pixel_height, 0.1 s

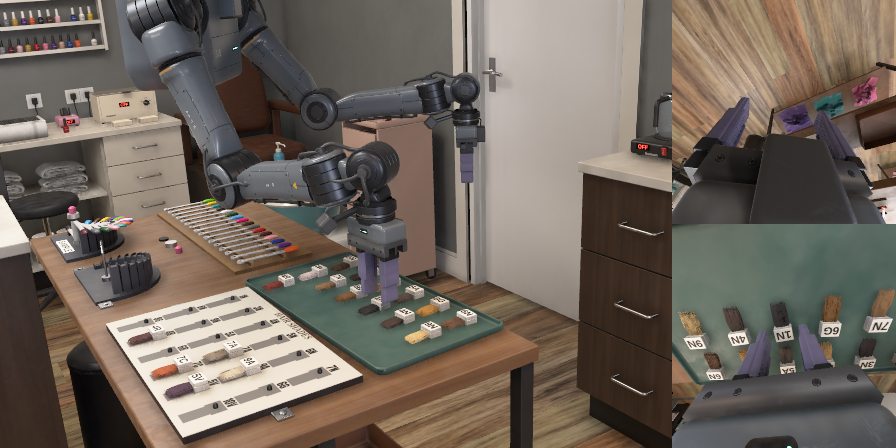R 39 476 1141, 0 100 0, -59 0 80, 41. L 295 456 1810, 0 100 0, -14 0 -99, 94. Base. Camera 511, -2 30 95, 100 7 0

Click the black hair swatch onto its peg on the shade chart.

R379295024
